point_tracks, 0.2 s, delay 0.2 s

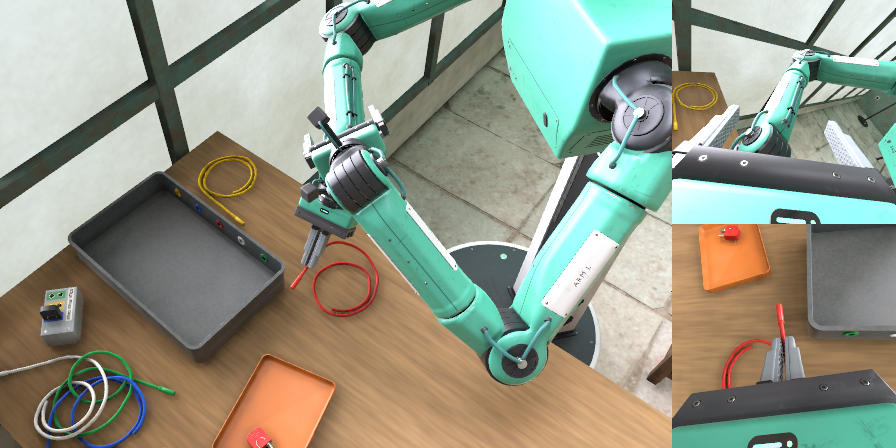R -50 70 1277, -35 90 25, -86 -42 30, 5. L 9 -166 1136, -10 -50 86, 91 -40 -12, 110. Base. Camera 1145, 1 -61 -79
0: (331.0, 202.5, 1.247)
1: (314.6, 261.8, 1.273)
2: (303.9, 256.3, 1.280)
10: (348.9, 155.3, 1.033)
11: (375.2, 110.7, 1.128)
12: (306.2, 142.0, 1.144)
base: (0.000, 0.000, 0.000)

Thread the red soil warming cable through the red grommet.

0: (331.4, 200.8, 1.245)
1: (314.1, 259.7, 1.273)
2: (305.3, 255.2, 1.279)
